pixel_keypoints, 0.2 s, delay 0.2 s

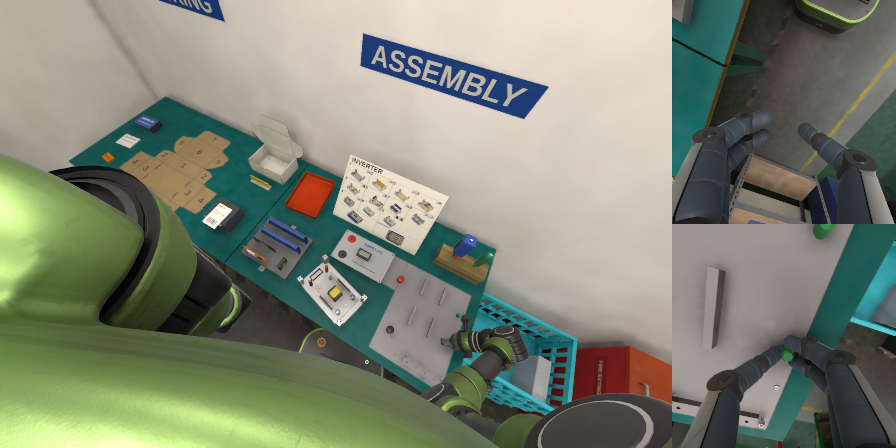R 421 438 898, 0 49 87, 99 11 -6, 3, tips 0 -10 145, 12 9 147, -12 11 147. L -558 203 877, 0 49 87, -14 86 -48, 29, tips 0 24 145, 12 -22 146, -12 -22 146. Base. Camera 1015, 0 -49 -87

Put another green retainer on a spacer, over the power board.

R624669483607673485611673485t500504499i500496498m500498499 L323567500340596497348572503t500500500i500500500m500500500 B500500500
